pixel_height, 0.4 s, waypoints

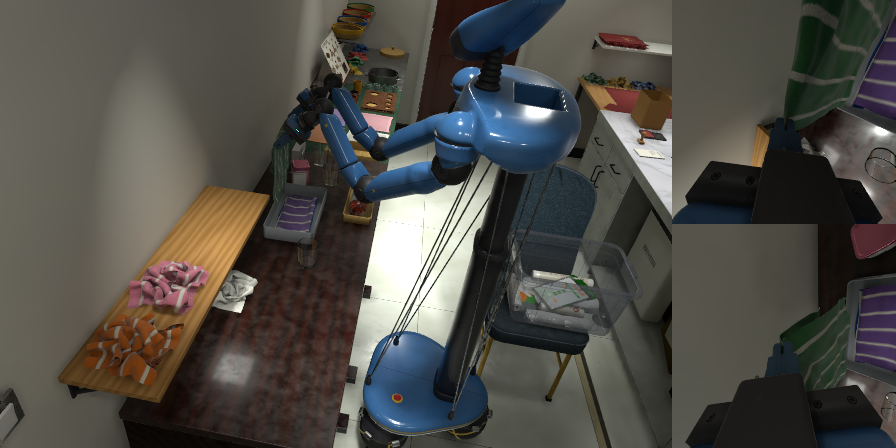R -119 839 1953, -70 70 9, 70 71 -8, 3. L -150 842 1694, -70 71 9, 70 71 -8, 3. Base. Camera 1247, 4 57 82, 100 -7 0

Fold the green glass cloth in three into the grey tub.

R291115407500500500502 L277143405500501500502 B500500500
